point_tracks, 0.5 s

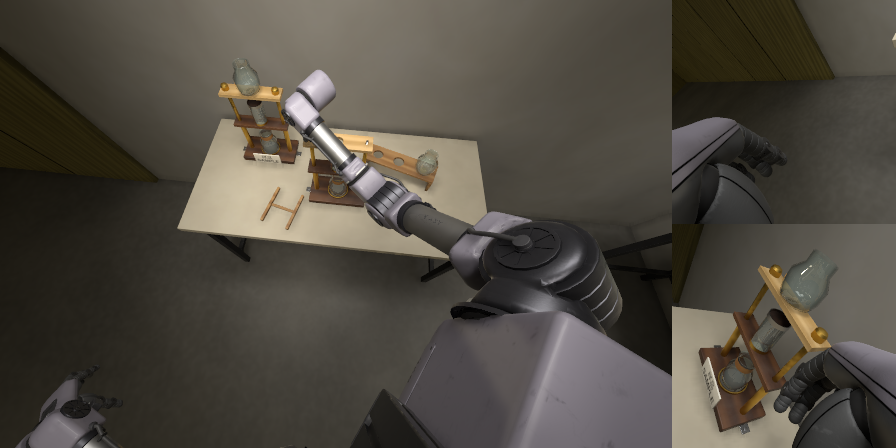R -118 -311 778, -1 38 93, -54 -78 31, 63, tips 21 1 124, 23 78 125, 5 78 125, -14 78 122, -35 79 110. L -600 422 621, 0 39 92, 81 55 -23, 96, tips 15 12 123, 26 -105 124, 5 -106 125, -16 -106 122, -40 -102 103. Base. Camera 932, 0 -39 -92
0: (293.3, 94.5, 0.667)
1: (305.2, 135.3, 0.766)
2: (292.5, 118.6, 0.791)
3: (0.021, 0.001, 0.124)
4: (0.023, 0.078, 0.125)
5: (0.005, 0.078, 0.125)
6: (-0.014, 0.078, 0.122)
7: (-0.035, 0.079, 0.110)
10: (52.8, 399.3, 0.511)
11: (116.2, 402.4, 0.608)
12: (90.1, 370.8, 0.635)
13: (0.015, 0.012, 0.123)
14: (0.026, -0.105, 0.124)
15: (0.005, -0.106, 0.125)
16: (-0.016, -0.106, 0.122)
17: (-0.040, -0.102, 0.103)
base: (0.000, 0.000, 0.000)

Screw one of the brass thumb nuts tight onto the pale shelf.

0: (293.3, 88.0, 0.676)
1: (303.9, 127.3, 0.777)
2: (293.7, 114.2, 0.798)
3: (0.015, 0.016, 0.124)
4: (0.024, 0.079, 0.126)
5: (0.005, 0.079, 0.126)
6: (-0.014, 0.079, 0.122)
10: (53.1, 398.5, 0.511)
11: (116.5, 401.6, 0.608)
12: (90.4, 370.1, 0.635)
base: (0.000, 0.000, -0.001)
